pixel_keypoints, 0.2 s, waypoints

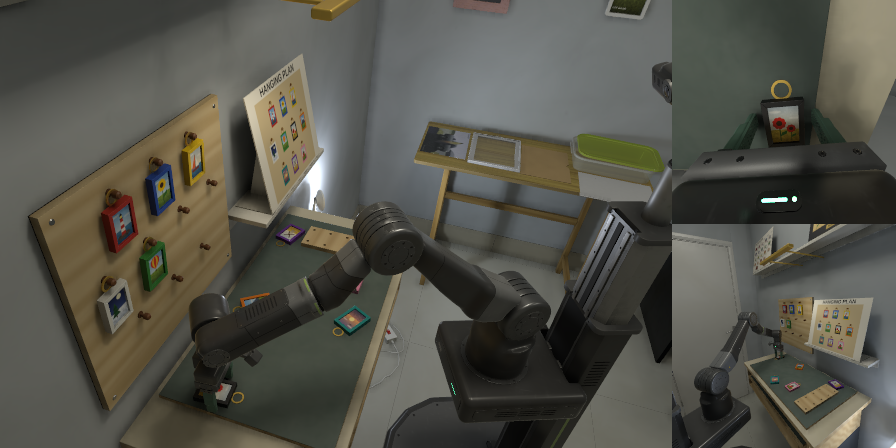R -251 359 1050, -6 81 59, -20 57 -80, 77. Base. Camera 953, 6 -81 -59

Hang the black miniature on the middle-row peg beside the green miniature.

R380693503393720503376776503 B500500500
